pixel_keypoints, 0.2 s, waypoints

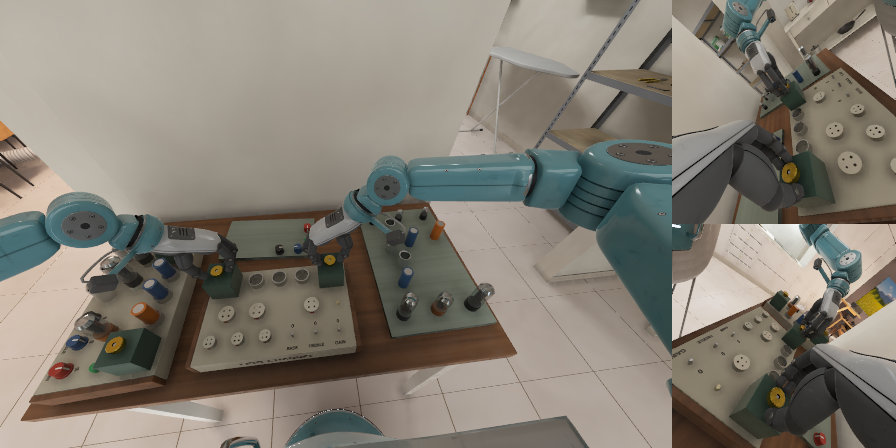R -14 76 508, 1 68 73, -100 6 -4, 32, tips 15 23 124, 21 70 125, 4 71 125. L -258 98 490, 0 68 73, -87 36 -34, 32, tips 15 -23 124, 21 -70 126, 4 -70 126. Base. Head -6 47. Camera 550, 0 -69 -73

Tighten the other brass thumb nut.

R492495501505543514481558486t500500500i500500500m500500500 L355512500367581486392554513t500501500i500500500m500500500 B500500500
